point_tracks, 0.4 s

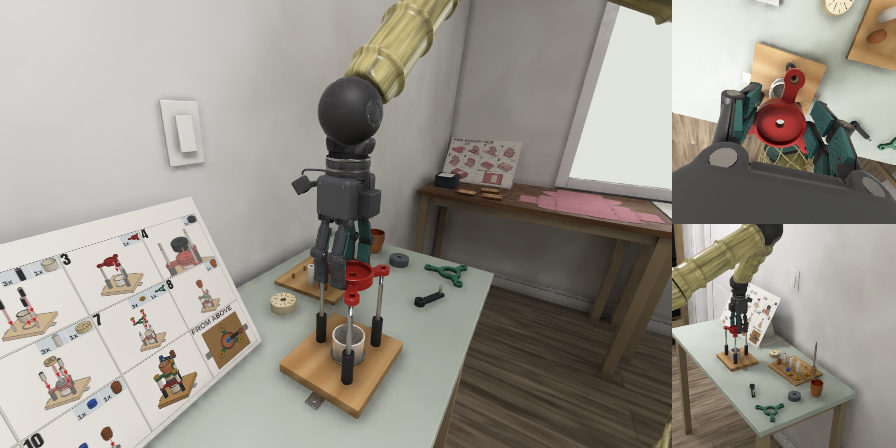R 12 67 490, -3 94 34, 56 -27 79, 65. Base. Camera 423, 3 -94 -35
0: (345.7, 191.7, 0.449)
1: (327.0, 275.6, 0.456)
2: (355.9, 255.4, 0.523)
base: (0.000, 0.000, 0.000)

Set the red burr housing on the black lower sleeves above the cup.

0: (345.6, 197.8, 0.451)
1: (328.1, 280.3, 0.461)
2: (354.8, 261.0, 0.524)
